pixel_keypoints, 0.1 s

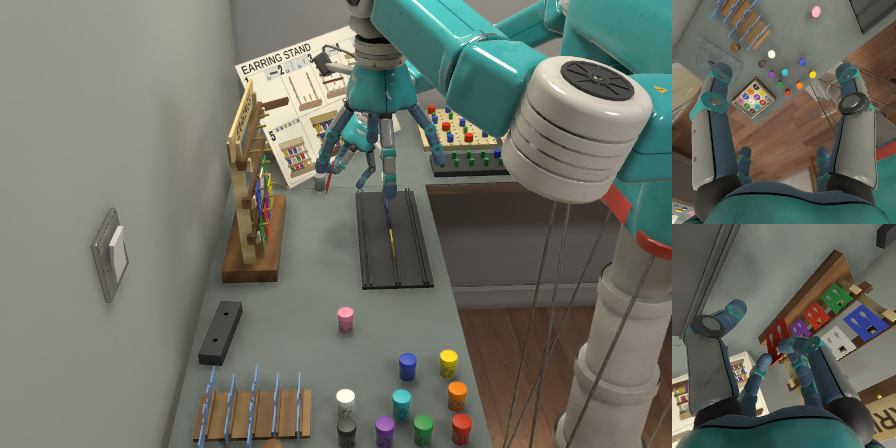R -1 -109 1369, -49 73 47, -87 -46 -19, 56, tips 0 -58 123, 1 0 118, 0 11 124, -30 0 123. L 55 -78 835, 3 84 54, -9 -53 84, 126, tips 0 73 123, 73 0 123, 0 -73 123, -73 0 123. Base. Camera 812, -3 -84 -54

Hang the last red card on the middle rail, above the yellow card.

R516332523495409520470385520t500500500i500500500m500495498r500500500 L544264500
